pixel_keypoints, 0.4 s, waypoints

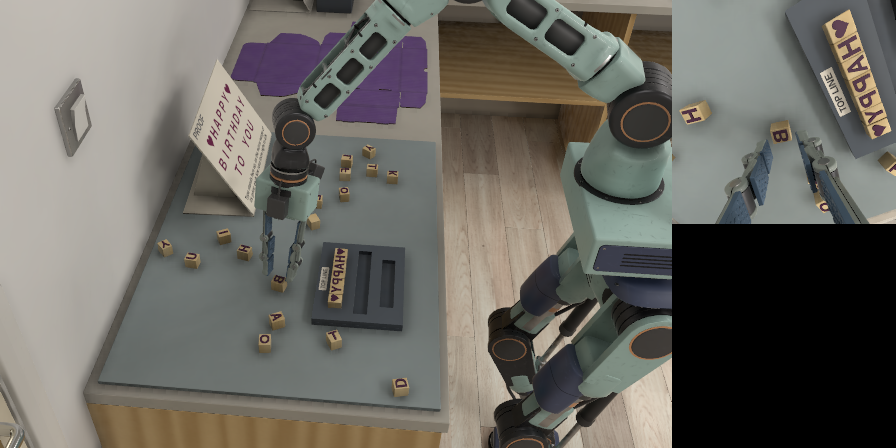R -101 75 1326, -12 84 52, 94 26 -21, 32. Base. Camera 1793, 1 -76 -65

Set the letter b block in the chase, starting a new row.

R439488485428558499455569497 B500500500
